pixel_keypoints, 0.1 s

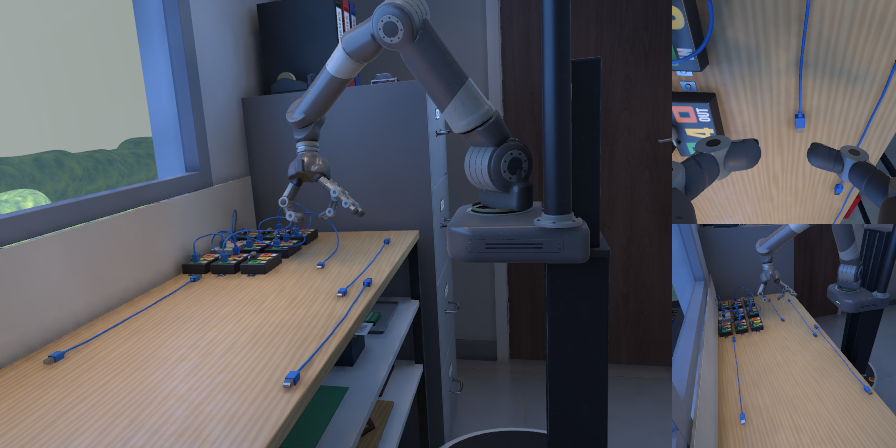R -63 -10 1457, 6 99 -8, 95 -8 -31, 38, tips 0 -32 158, 30 124 157, 0 30 160, -30 125 157. Base. Camera 378, -9 -98 -19

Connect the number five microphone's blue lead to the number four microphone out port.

R476441485470510481488508482t500500500i500500500m500500500r500500500 B500500500
